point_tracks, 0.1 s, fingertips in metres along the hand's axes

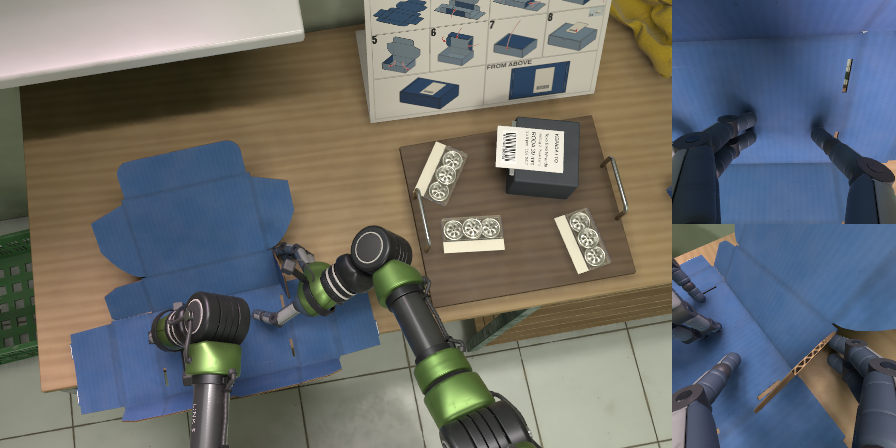R -110 102 1350, -70 -3 72, 34 -89 30, 96, tips 0 -57 146, 12 56 146, -12 56 147. L -239 189 1334, 0 21 98, -99 10 -2, 59, tips 0 39 145, 12 -38 146, -12 -38 147. Base. Camera 1354, 0 -27 -96
0: (318.9, 288.7, 1.264)
1: (258.5, 314.1, 1.332)
2: (283.1, 252.1, 1.367)
3 thumb: (0.000, -0.057, 0.146)
4 index: (0.012, 0.056, 0.146)
5 middle: (-0.012, 0.056, 0.147)
10: (179.9, 329.3, 1.217)
11: (170.4, 337.1, 1.333)
12: (217.3, 332.3, 1.335)
13 thumb: (0.000, 0.039, 0.145)
14 index: (0.012, -0.038, 0.146)
15 middle: (-0.012, -0.038, 0.147)
base: (0.000, 0.000, 0.000)

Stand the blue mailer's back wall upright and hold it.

0: (313.7, 292.7, 1.263)
1: (254.0, 316.8, 1.334)
2: (277.0, 253.3, 1.363)
3 thumb: (0.000, -0.058, 0.146)
4 index: (0.012, 0.055, 0.147)
10: (181.6, 333.0, 1.224)
11: (170.3, 341.2, 1.340)
12: (218.6, 336.6, 1.343)
13 thumb: (0.000, 0.040, 0.146)
14 index: (0.012, -0.039, 0.148)
15 middle: (-0.012, -0.038, 0.146)
